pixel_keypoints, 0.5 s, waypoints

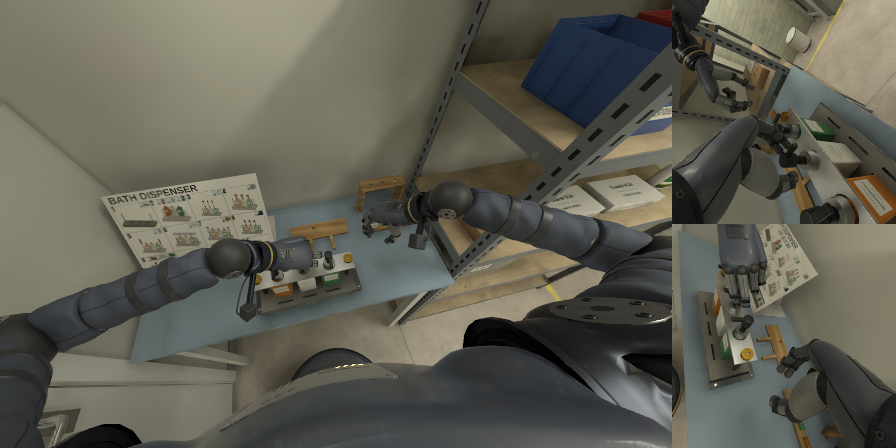R 116 32 603, 0 57 82, -85 -43 30, 34, tips 15 22 124, 24 71 126, 7 71 125, -10 40 66, -22 39 60. L -93 100 599, -3 18 98, -99 11 -5, 33, tips 15 -23 124, 23 -71 126, 6 -71 125, -10 -40 66, -21 -39 59. Base. Camera 729, 0 -57 -82

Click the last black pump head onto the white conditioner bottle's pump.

R550474500t500500500i500500500r500500500l500500499 L458526523453556495475550500t500500500i500500500m500500500r500501500l500500500 B500500500
